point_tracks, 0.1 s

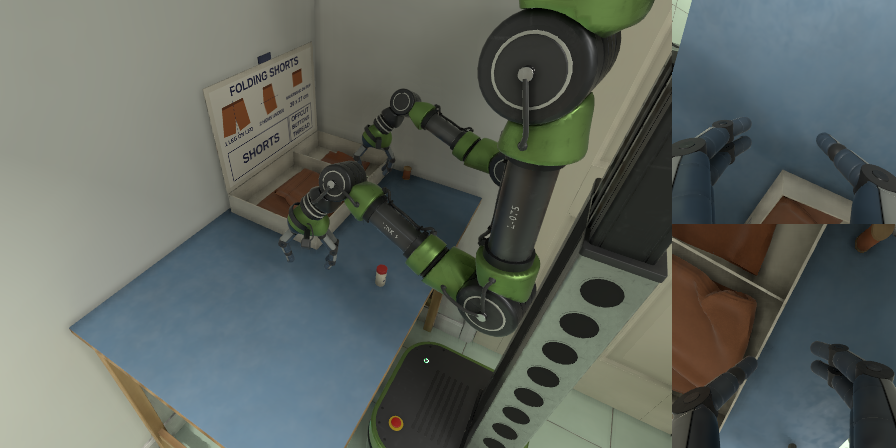R 119 -176 1268, -4 74 67, 100 0 6, 58, tips 0 -38 145, 12 37 147, -12 37 147. L -61 80 921, -2 77 64, -99 -9 7, 70, tips 0 45 146, 12 -43 147, -12 -43 147. Base. Camera 822, 2 -76 -65
0: (376.2, 134.6, 1.187)
1: (360.1, 167.8, 1.266)
2: (384.1, 168.0, 1.270)
3: (0.000, -0.038, 0.145)
4: (0.012, 0.037, 0.147)
5: (-0.012, 0.037, 0.147)
10: (307.5, 217.7, 0.844)
11: (289.5, 255.7, 0.924)
12: (327.9, 259.5, 0.918)
13: (0.000, 0.045, 0.146)
14: (0.012, -0.043, 0.147)
15: (-0.012, -0.043, 0.147)
base: (0.000, 0.000, 0.000)

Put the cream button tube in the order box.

0: (378.6, 143.9, 1.143)
1: (361.9, 179.1, 1.216)
2: (385.7, 177.1, 1.230)
3: (0.000, -0.037, 0.145)
4: (0.012, 0.036, 0.147)
5: (-0.012, 0.036, 0.147)
10: (307.4, 217.7, 0.844)
11: (289.4, 255.7, 0.925)
12: (327.8, 259.4, 0.918)
14: (0.012, -0.044, 0.146)
